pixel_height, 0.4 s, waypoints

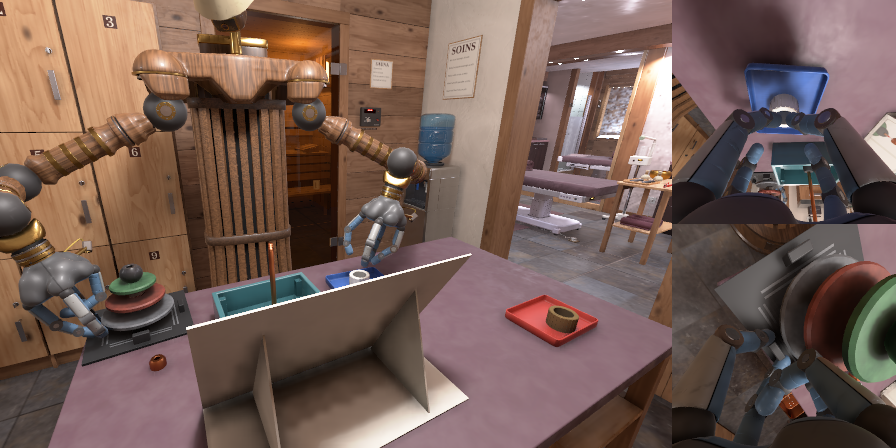R -530 437 592, 31 94 14, 71 -13 -70, 54, tips 0 -31 181, -26 0 114, 0 43 179, -12 12 180. L 101 378 833, -29 95 -14, 91 23 -34, 57, tips 0 17 179, 17 0 179, 1 -59 179, -59 0 179. Base. Camera 469, 0 32 95, 100 -1 0

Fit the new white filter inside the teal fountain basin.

R096323032500500500486t500518492i500500500m500500500r509483496 L367275030500501500500t500500500i499500500m500500500r500500500 B500500500
